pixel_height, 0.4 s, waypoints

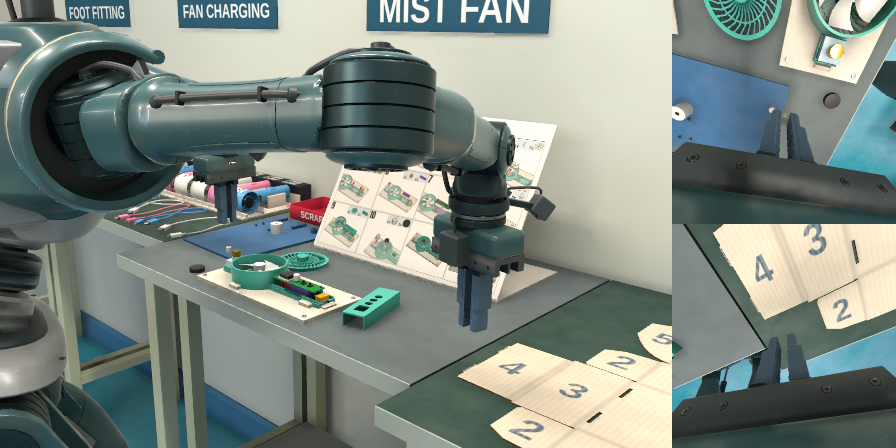R 165 354 827, 0 100 0, 52 0 -86, 10. L -209 366 1351, 0 100 0, -72 0 -70, 10. Base. Camera 452, 0 27 96, 100 0 0

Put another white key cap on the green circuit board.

R472318098 L266234085500500500497 B500500500
